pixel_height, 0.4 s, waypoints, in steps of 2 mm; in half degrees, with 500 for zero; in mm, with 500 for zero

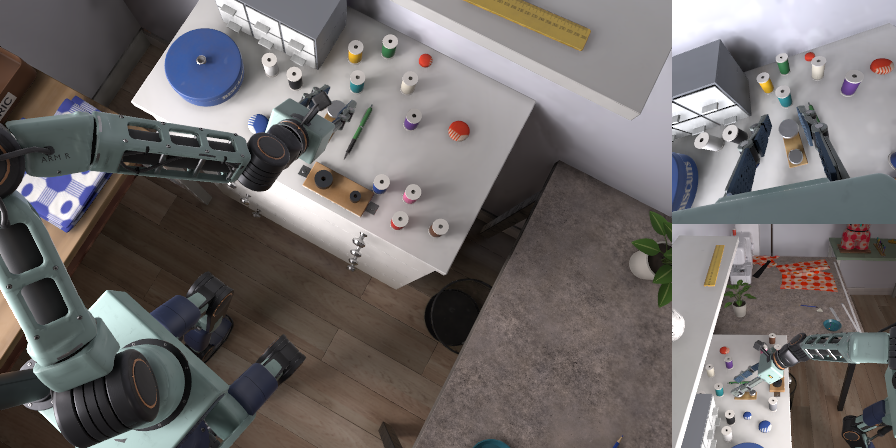R -4 917 408, 39 66 64, 85 1 -53, 48. Camera 1851, 0 98 18, 100 0 0

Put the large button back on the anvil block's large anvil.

R334107451
